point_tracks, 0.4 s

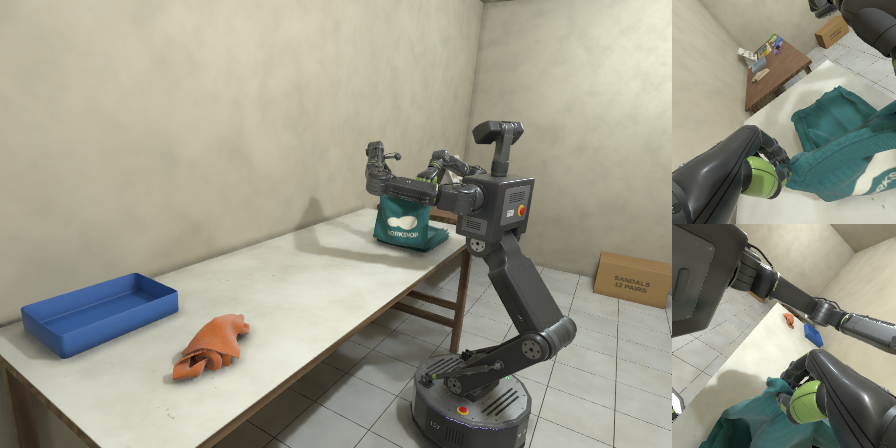R 410 -128 1865, -19 98 8, -57 -4 -82, 2, tips 15 45 121, 21 61 125, 3 61 124, -13 57 122, -27 58 109. L 232 -170 1977, -5 96 27, -48 22 -85, 0, tips 15 -46 121, 19 -61 126, 3 -59 125, -13 -54 121, -27 -56 109. Base. Camera 1438, 5 -96 -27
0: (430.8, 168.7, 1.855)
1: (426.2, 195.1, 1.874)
2: (424.3, 194.6, 1.856)
3: (0.015, 0.045, 0.121)
4: (0.021, 0.061, 0.125)
5: (0.003, 0.061, 0.124)
6: (-0.013, 0.057, 0.122)
7: (-0.027, 0.058, 0.109)
10: (385.2, 162.7, 1.944)
11: (382.4, 188.0, 1.968)
12: (384.0, 187.4, 1.985)
13: (0.015, -0.046, 0.121)
14: (0.019, -0.061, 0.126)
15: (0.003, -0.059, 0.125)
16: (-0.013, -0.054, 0.121)
17: (-0.027, -0.056, 0.109)
base: (0.000, 0.000, 0.000)

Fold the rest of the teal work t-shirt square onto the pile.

0: (431.8, 169.1, 1.867)
1: (427.0, 195.3, 1.884)
2: (425.3, 194.8, 1.867)
3: (0.019, 0.067, 0.110)
4: (0.020, 0.044, 0.118)
5: (0.004, 0.054, 0.121)
6: (-0.013, 0.057, 0.121)
7: (-0.027, 0.059, 0.109)
10: (386.1, 163.1, 1.955)
11: (383.3, 188.2, 1.979)
12: (384.9, 187.6, 1.996)
13: (0.019, -0.068, 0.109)
14: (0.020, -0.041, 0.118)
15: (0.005, -0.051, 0.122)
16: (-0.013, -0.055, 0.122)
17: (-0.027, -0.057, 0.109)
